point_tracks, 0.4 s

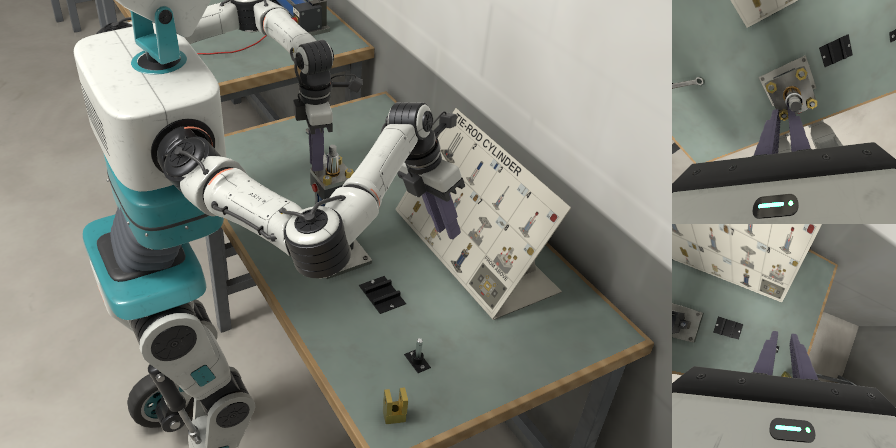R 210 7 1483, 33 69 64, 59 37 -71, 23. L -43 -138 1745, 0 76 65, 21 64 -74, 16. Base. Camera 1278, 1 -76 -65
0: (430.0, 180.1, 1.407)
1: (438.5, 222.3, 1.499)
2: (454.3, 230.8, 1.468)
10: (314.8, 114.9, 1.666)
11: (317.1, 165.6, 1.731)
12: (314.0, 156.2, 1.758)
base: (0.000, 0.000, 0.000)

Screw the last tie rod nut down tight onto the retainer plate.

10: (314.7, 115.1, 1.666)
11: (312.5, 163.0, 1.739)
12: (318.6, 158.9, 1.750)
